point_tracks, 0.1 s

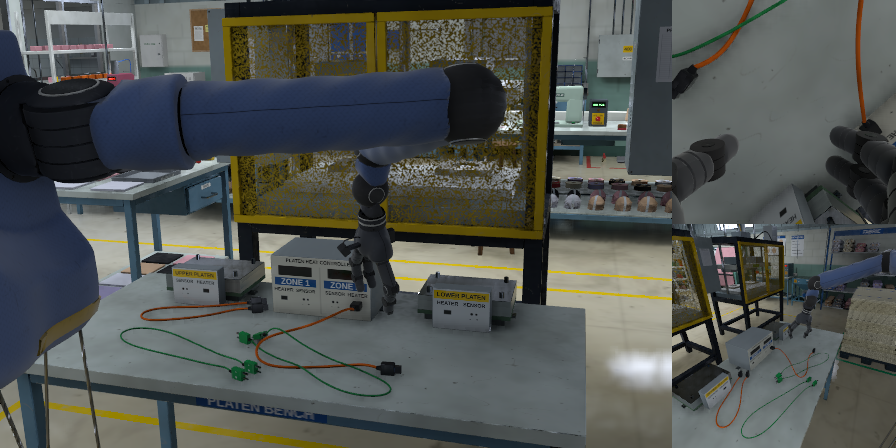R 92 156 1660, 8 87 49, -43 -41 81, 83, tips 0 -54 177, 15 52 178, -15 52 178. Base. Camera 700, -3 -97 -24
0: (372.9, 246.6, 1.602)
1: (386.8, 303.7, 1.618)
2: (365.2, 281.3, 1.702)
3: (0.000, -0.054, 0.177)
4: (0.015, 0.052, 0.178)
5: (-0.015, 0.052, 0.178)
base: (0.000, 0.000, 0.000)

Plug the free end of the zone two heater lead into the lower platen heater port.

0: (369.8, 245.0, 1.612)
1: (384.8, 303.4, 1.594)
2: (371.1, 288.8, 1.692)
3: (0.000, -0.054, 0.176)
